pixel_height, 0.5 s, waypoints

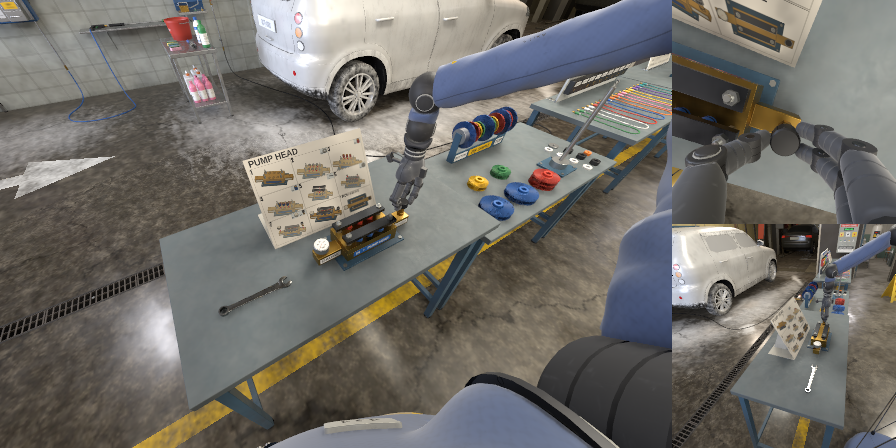R 225 588 665, 0 100 0, 68 0 73, 30, tips 0 -28 177, 15 25 179, -15 26 178. Base. Head -15 46. Camera 696, 0 72 69, 100 0 0

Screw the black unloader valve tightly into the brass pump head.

R402200108500552500482t500515494i500488495m500487496 B500500500
